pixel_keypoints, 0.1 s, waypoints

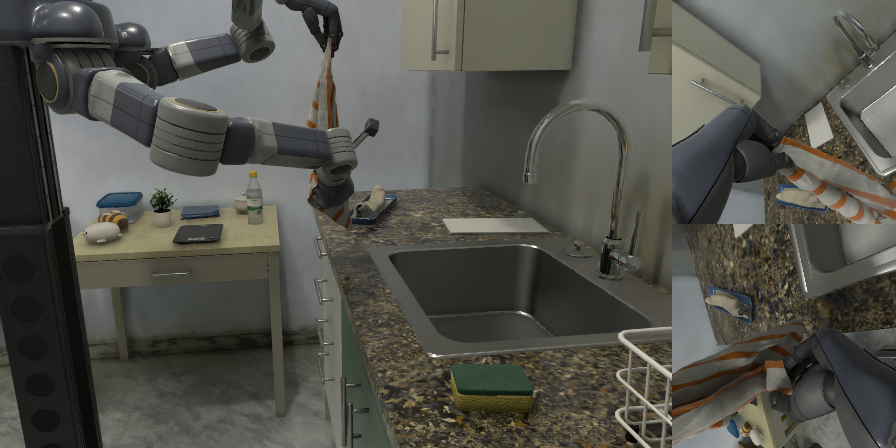R -30 -101 1204, -48 -22 85, 52 71 48, 14, tips 15 31 125, 21 59 126, 4 61 126, -13 63 122, -28 66 110. L -18 -371 1185, 19 86 48, -97 25 -6, 0, tips 13 -48 124, 22 -52 126, 2 -52 127, -12 -47 122, -28 -49 109. Base. Camera 1334, -1 -96 -27

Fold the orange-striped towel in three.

R513444499483425502488435497t500506500i500491500m500492500r500493500l500492499 L479154500486243500495240500t507466481i497524488m502513493l500500500 B500500500
